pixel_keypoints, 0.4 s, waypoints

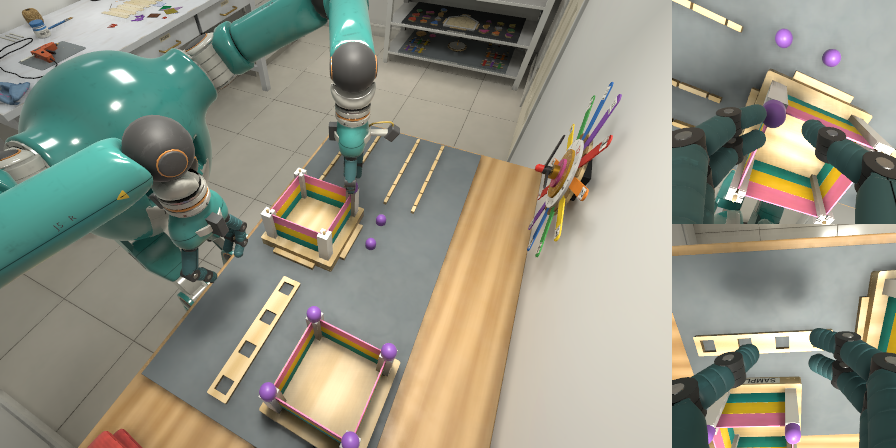R -189 61 565, 3 62 79, 45 -71 54, 39, tips 0 -29 146, 12 28 147, -12 28 146. L 33 -92 704, 3 62 79, -10 78 -61, 28, tips 0 23 146, 12 -22 147, -12 -22 147. Camera 651, -3 -61 -79

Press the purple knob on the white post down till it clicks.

R360485500375573502395535498t500500500i500500500m500500500 L514374505513459502516431507t500501500m500500500
